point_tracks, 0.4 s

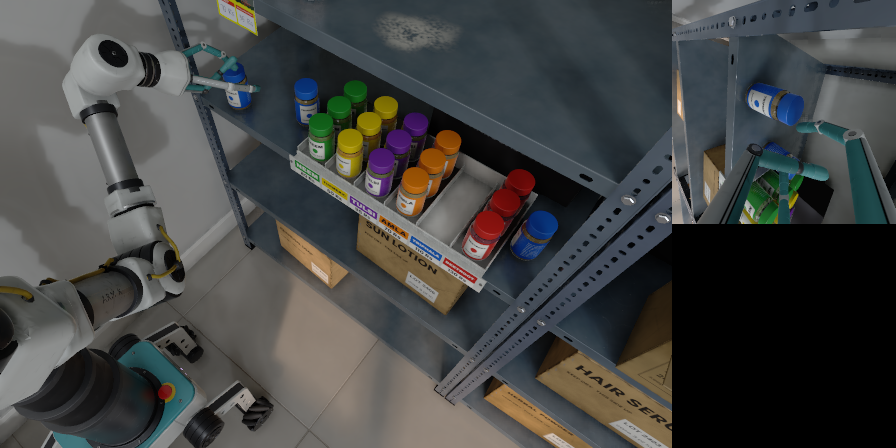R -218 -312 981, 58 -16 80, 59 -59 -55, 82, tips 0 54 154, 25 14 199, -53 30 200. Base. Camera 1573, 0 -52 -85
0: (188.8, 74.4, 0.885)
1: (224.2, 97.5, 1.009)
2: (246.4, 61.7, 0.953)
3: (0.000, 0.054, 0.154)
4: (0.025, 0.014, 0.199)
5: (-0.053, 0.030, 0.200)
base: (0.000, 0.000, 0.000)

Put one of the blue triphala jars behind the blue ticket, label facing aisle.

0: (178.9, 65.8, 0.893)
1: (209.9, 87.1, 1.021)
2: (229.0, 47.3, 0.970)
5: (-0.053, 0.030, 0.199)
